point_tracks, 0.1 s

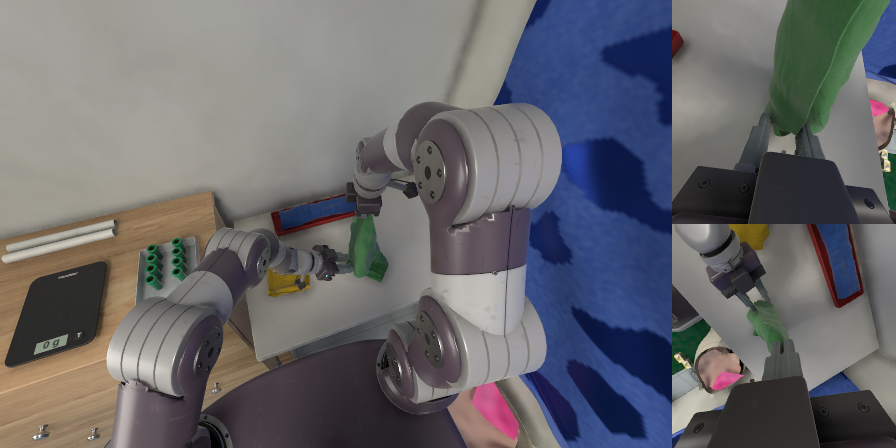R 64 -28 698, -4 42 91, -3 -91 42, 2. L 35 123 879, 75 12 65, 37 74 -56, 32. Base. Head -20 52. Camera 828, 0 -61 -79
0: (367.9, 185.5, 0.589)
1: (361.0, 215.5, 0.693)
2: (360.5, 207.6, 0.702)
10: (315.7, 261.3, 0.801)
11: (349.6, 269.4, 0.864)
12: (343.0, 255.8, 0.893)
base: (0.000, 0.000, 0.000)
head: (-0.350, 0.908)

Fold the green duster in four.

0: (368.0, 185.5, 0.588)
1: (361.1, 215.2, 0.693)
2: (360.6, 207.9, 0.702)
10: (316.6, 263.6, 0.796)
11: (350.1, 269.5, 0.864)
12: (342.4, 256.3, 0.892)
